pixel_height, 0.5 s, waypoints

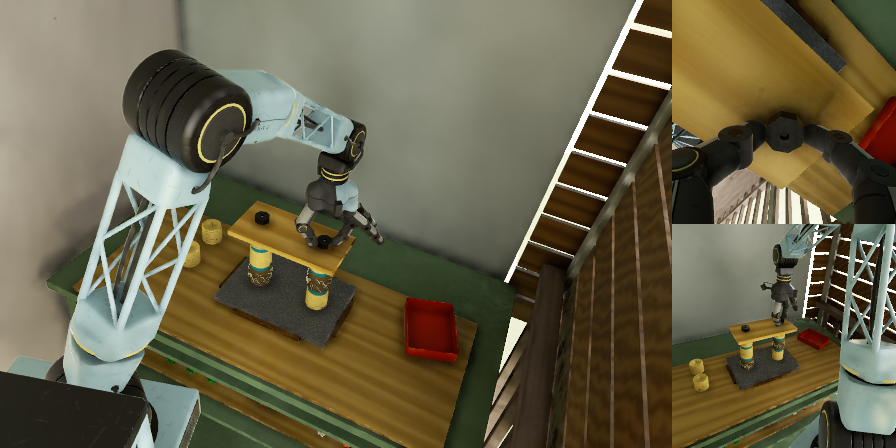R 69 800 911, -1 100 0, 97 1 23, 31, tips 0 -28 176, 30 125 157, 0 26 179, -30 125 157. Camera 1062, 8 64 77, 99 -12 0

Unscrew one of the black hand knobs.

R324238261501401499483t500522491i500486511m500464483r500486511
